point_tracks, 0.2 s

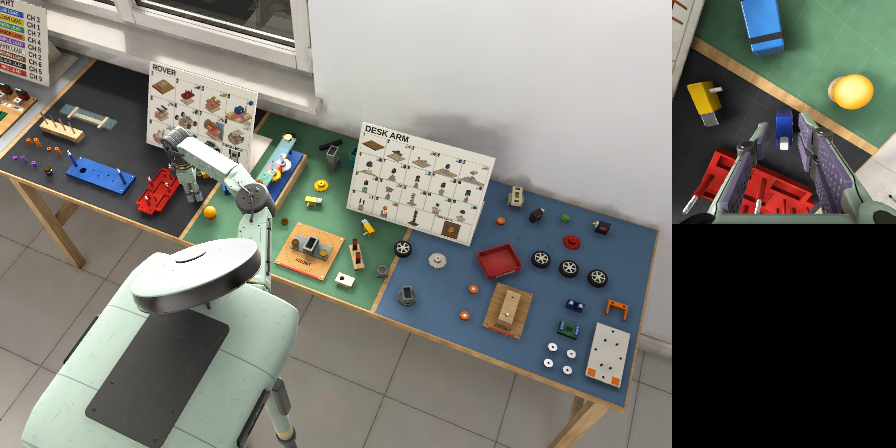R -473 -108 2081, 3 58 82, 12 81 -58, 36. Base. Camera 1669, -3 -57 -82
0: (185.4, 167.4, 1.983)
1: (193.7, 184.2, 2.097)
2: (193.6, 197.3, 2.064)
base: (0.000, 0.000, 0.000)

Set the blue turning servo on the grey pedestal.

0: (185.4, 167.4, 1.983)
1: (193.7, 188.3, 2.087)
2: (193.6, 193.1, 2.075)
